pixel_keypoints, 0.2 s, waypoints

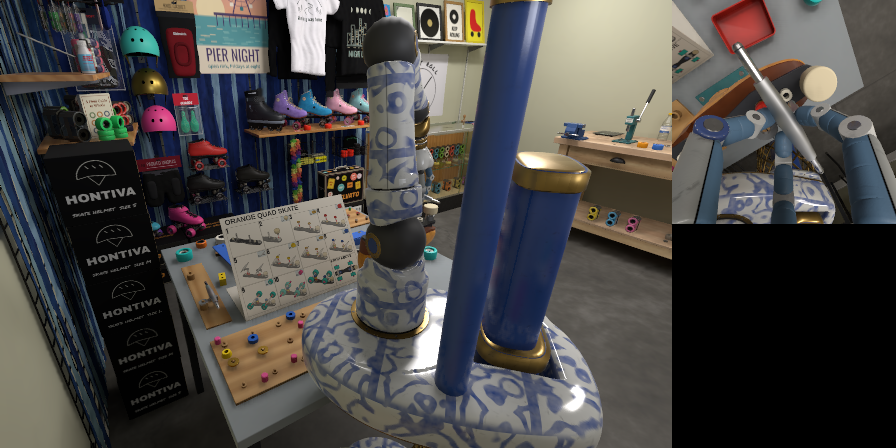R 242 -85 1045, 15 85 50, 88 11 -46, 20, tips 0 -17 145, 17 10 146, -14 7 145. Base. Camera 1424, 0 -92 -40

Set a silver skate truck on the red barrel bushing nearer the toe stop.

R579402502576459499584459506t501502499i491495496m503501499 B500500500
